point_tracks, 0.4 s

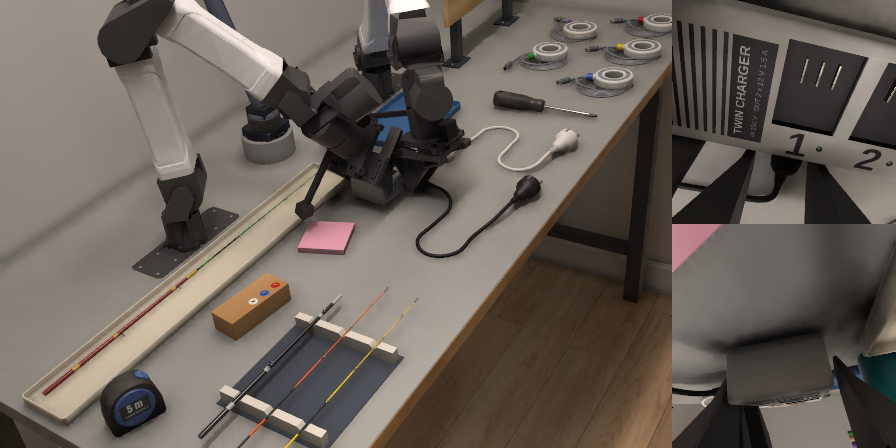R 57 -68 1406, 54 25 80, -75 -30 60, 75. L 138 -75 1413, 21 88 43, 66 -46 60, 40. Camera 1555, -12 -83 -55
0: (330.0, 161.2, 1.310)
1: (390.7, 190.6, 1.378)
2: (347.7, 175.7, 1.434)
10: (403.2, 113.2, 1.361)
11: (426.2, 171.5, 1.431)
12: (405.2, 186.4, 1.395)

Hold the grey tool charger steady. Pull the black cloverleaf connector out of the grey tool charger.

0: (329.9, 166.1, 1.311)
1: (391.6, 192.2, 1.380)
2: (348.4, 177.3, 1.436)
10: (402.2, 116.1, 1.360)
11: (426.0, 173.5, 1.431)
12: (405.1, 189.0, 1.395)
